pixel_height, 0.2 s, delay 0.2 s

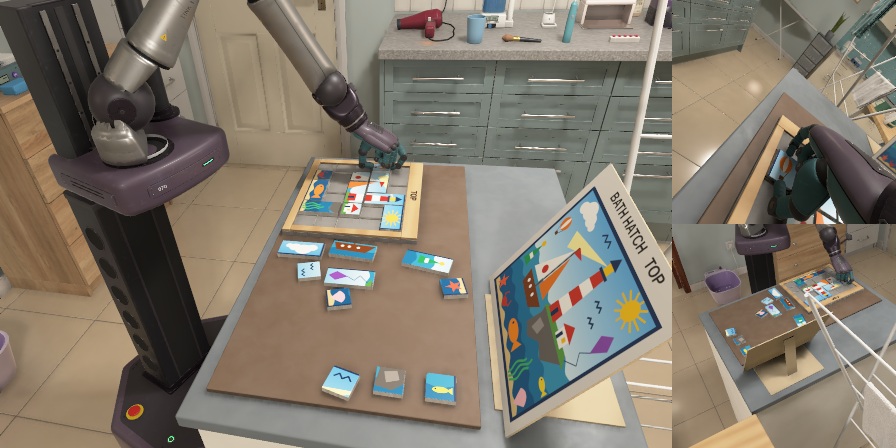R 80 558 990, 0 100 0, 98 0 -19, 23, tips 17 21 107, 17 72 108, 6 45 63, -10 43 56, -22 42 51. Camera 579, -3 58 81, 100 5 0

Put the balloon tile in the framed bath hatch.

R381169024500500500504t498497500i500503500m500500500r500499500l501500500
